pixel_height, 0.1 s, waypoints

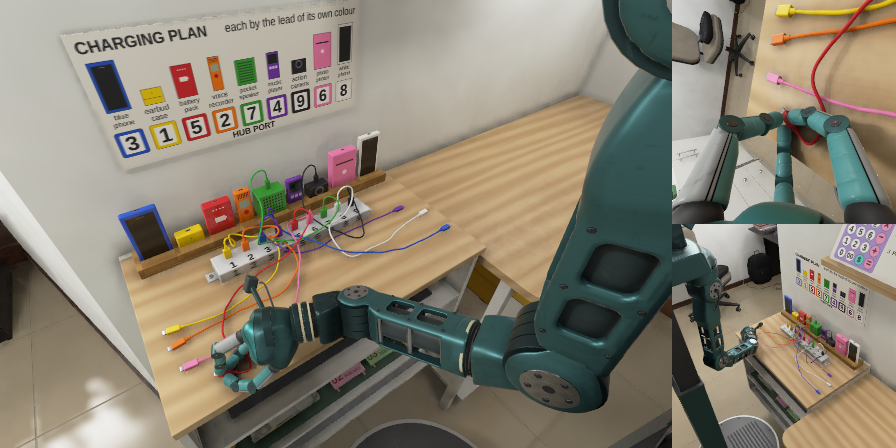R -173 574 276, -72 68 -15, 67 73 13, 9, tips 0 -10 149, 13 7 151, -12 7 151. Base. Camera 592, 1 67 74, 100 -1 0

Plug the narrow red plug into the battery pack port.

R225364030500499500491t500500500i494497497m506497496 B500500500
